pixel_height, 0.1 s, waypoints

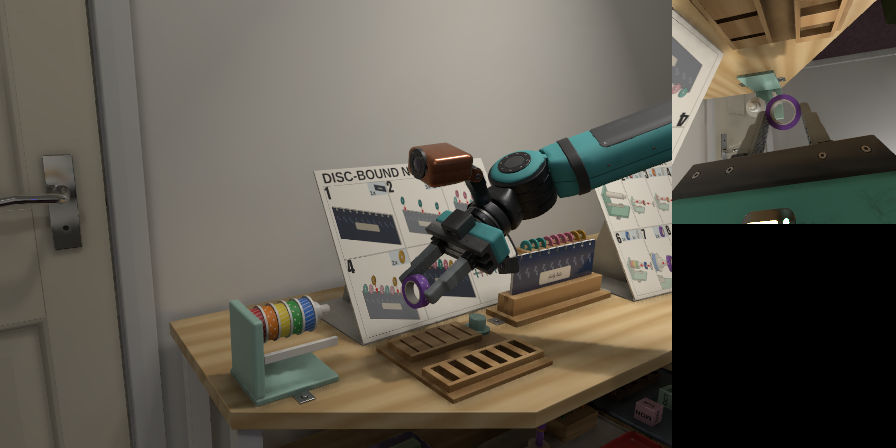R 119 242 670, -72 58 -38, 52 9 -85, 45. Base. Camera 371, 0 22 97, 100 0 0

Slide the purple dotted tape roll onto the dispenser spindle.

R386282120505501504497 B500499500
